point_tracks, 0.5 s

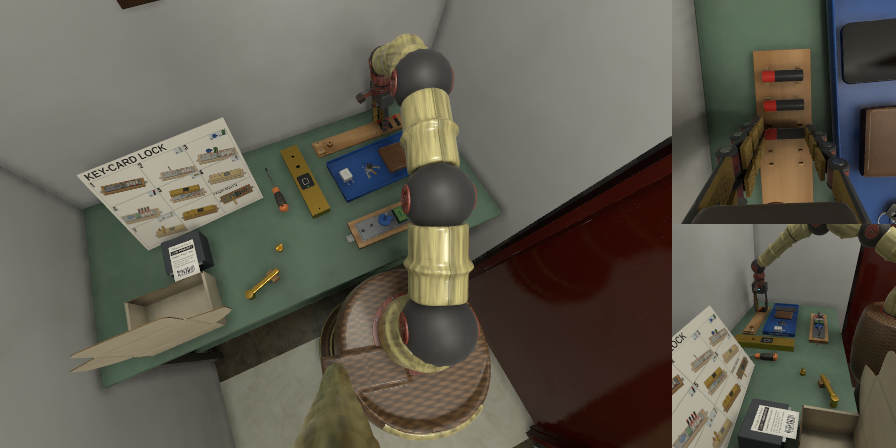R 178 -403 1141, 13 33 93, 40 84 -36, 49. Base. Camera 938, -1 -39 -92
0: (380.8, 98.0, 1.029)
1: (376.4, 114.2, 1.153)
2: (384.4, 126.8, 1.128)
base: (0.000, 0.000, 0.000)

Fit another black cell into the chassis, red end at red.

0: (383.1, 84.3, 0.972)
1: (378.5, 103.3, 1.096)
2: (386.4, 115.5, 1.073)
